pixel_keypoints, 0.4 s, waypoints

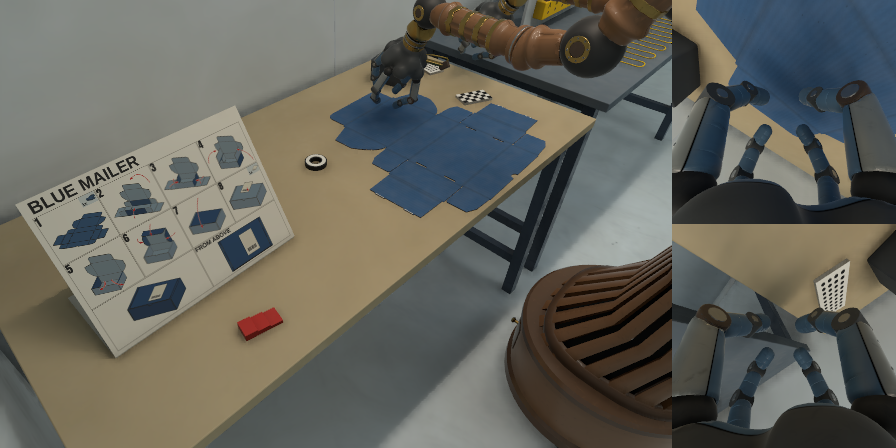R 444 -592 1635, -38 34 86, -59 -81 6, 51, tips 0 -38 177, 34 0 176, 0 34 176, -34 0 176. L 148 -376 1409, -28 48 83, 64 74 -21, 60, tips 0 40 179, 39 0 179, 0 -39 179, -39 0 179. Base. Camera 748, -1 -74 -68

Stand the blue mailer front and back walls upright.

R654197500639249500624220500t500498502i506500503m500506503r494500503 L566257500t500499500i501500500m500499500r499500500 B473542499
